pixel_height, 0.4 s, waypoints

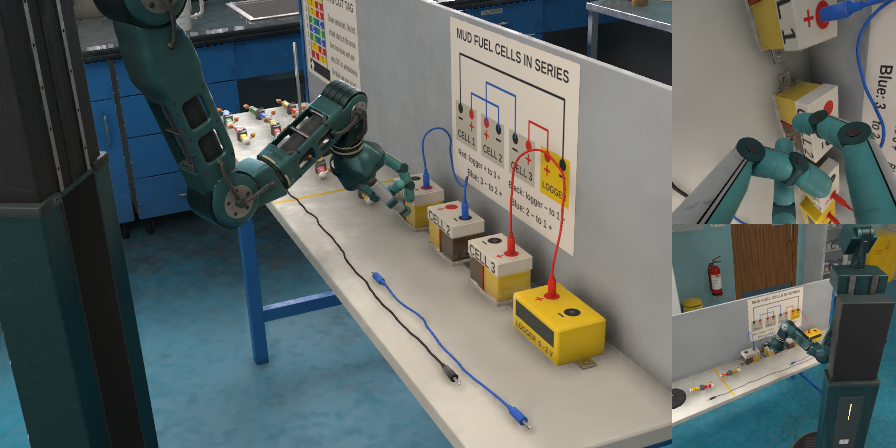R 74 650 1564, 62 77 14, 73 -51 -45, 27, tips 0 30 107, 16 9 152, -16 9 153. Base. Camera 743, -3 40 92, 100 7 0

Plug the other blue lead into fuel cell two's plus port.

R396222081522534541499t500500499i499500499m500500500 B500500500
